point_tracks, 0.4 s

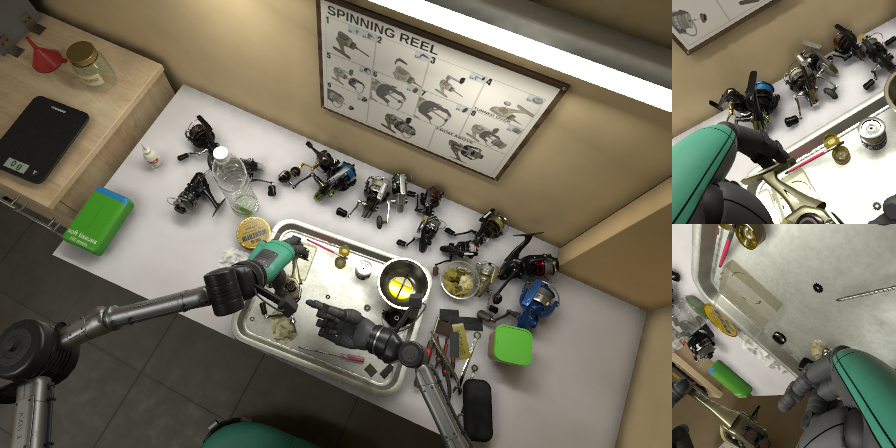R -44 167 903, -88 -44 -19, -27 13 95, 23, tips 15 20 124, 15 72 125, 6 44 73, -10 40 65, -21 39 59. L -91 102 901, 17 41 90, -39 86 -32, 82, tips 15 2 126, 23 -94 126, 6 -96 126, -10 -43 56, -22 -42 51. Base. Camera 1039, 0 -36 -93
0: (363.7, 326.4, 0.926)
1: (316.0, 304.0, 0.882)
2: (311.3, 303.0, 0.924)
3: (0.015, 0.020, 0.124)
4: (0.015, 0.072, 0.125)
5: (0.006, 0.044, 0.073)
6: (-0.010, 0.040, 0.065)
7: (-0.021, 0.039, 0.059)
10: (273.6, 252.0, 0.793)
11: (280.1, 295.0, 0.884)
12: (301.0, 250.8, 0.917)
13: (0.015, 0.002, 0.126)
14: (0.023, -0.094, 0.126)
15: (0.006, -0.096, 0.126)
16: (-0.010, -0.043, 0.056)
17: (-0.022, -0.042, 0.051)
base: (0.000, 0.000, 0.000)

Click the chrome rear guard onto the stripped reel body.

0: (358.4, 321.8, 0.932)
1: (310.8, 301.9, 0.884)
2: (306.1, 300.2, 0.920)
3: (0.015, 0.021, 0.124)
4: (0.016, 0.071, 0.125)
7: (-0.021, 0.039, 0.060)
10: (273.6, 252.0, 0.793)
11: (281.6, 291.7, 0.886)
12: (299.5, 254.0, 0.914)
13: (0.015, -0.036, 0.125)
14: (0.023, -0.073, 0.126)
15: (0.006, -0.075, 0.124)
16: (-0.011, -0.042, 0.056)
